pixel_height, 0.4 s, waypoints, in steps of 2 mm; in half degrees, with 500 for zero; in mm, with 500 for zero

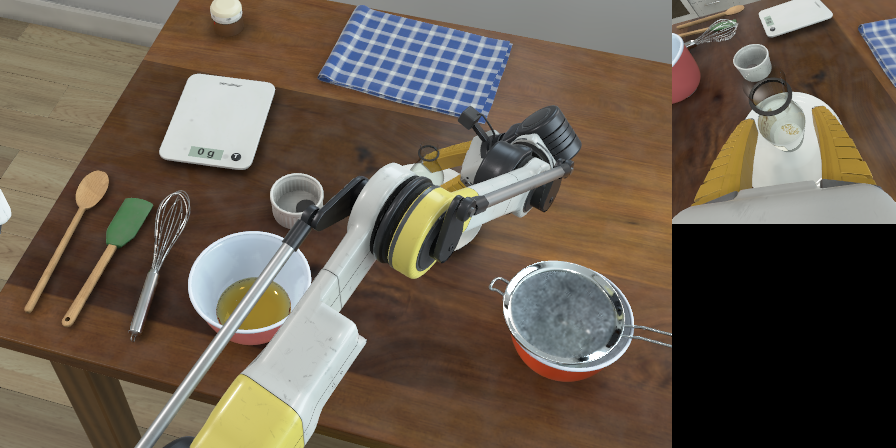R 129 1195 999, -66 71 24, 34 0 94, 82. Camera 2026, -1 79 61, 100 1 0

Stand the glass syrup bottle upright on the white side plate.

R454180435500500500526
